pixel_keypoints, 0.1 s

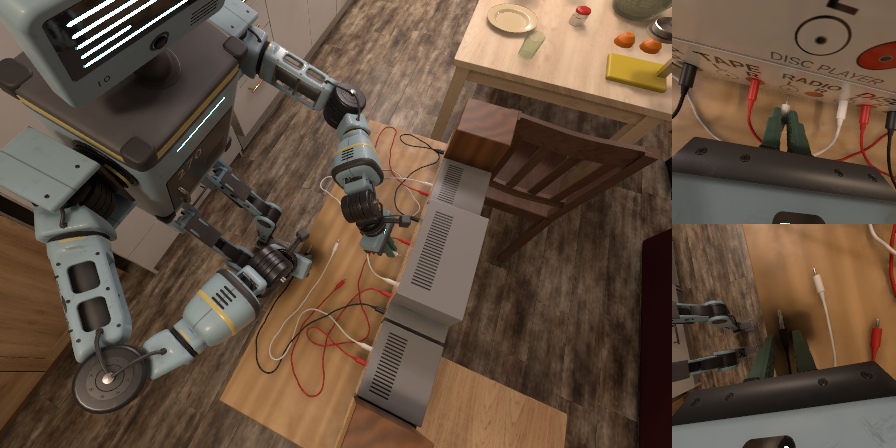R -95 92 856, 24 -1 97, 90 39 -21, 24. L 155 75 848, 48 56 68, -41 82 -39, 10. Base. Camera 844, -2 -44 -90

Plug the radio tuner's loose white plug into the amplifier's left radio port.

R449555500 L538503501553543503556534499 B500500500
